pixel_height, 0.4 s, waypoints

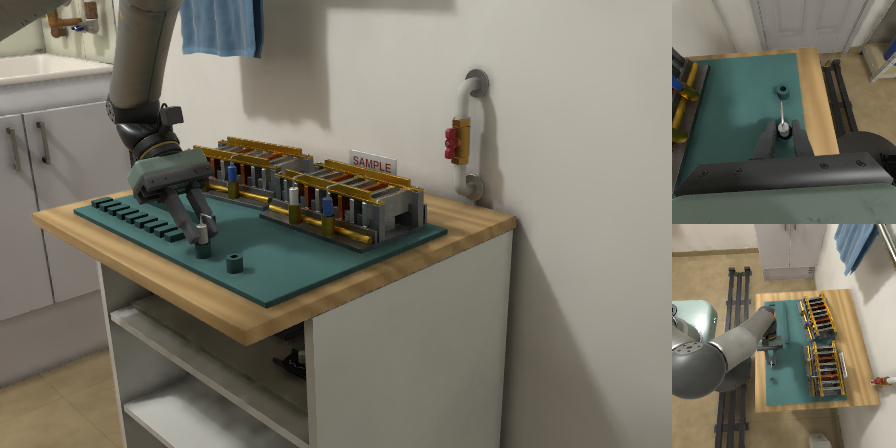R -201 353 970, 48 73 -49, -71 -1 -70, 22. Base. Camera 400, -1 34 94, 100 2 0

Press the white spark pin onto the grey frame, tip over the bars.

R200230048500500500478 B500500500
